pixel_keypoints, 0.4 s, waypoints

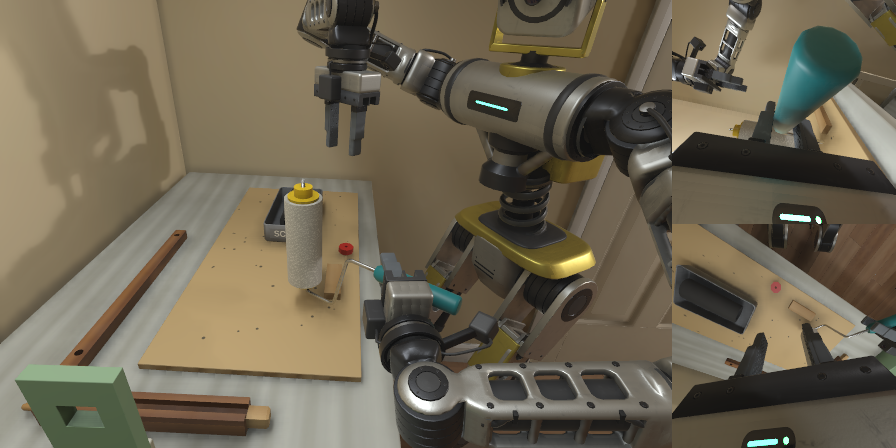R 12 -140 640, -4 88 48, 65 38 -66, 50. L 73 66 521, -6 -49 87, -3 87 49, 25. Base. Camera 448, 4 -88 -48

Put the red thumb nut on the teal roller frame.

R518340605499427585530441610 L568663500550577488551559512 B499500500
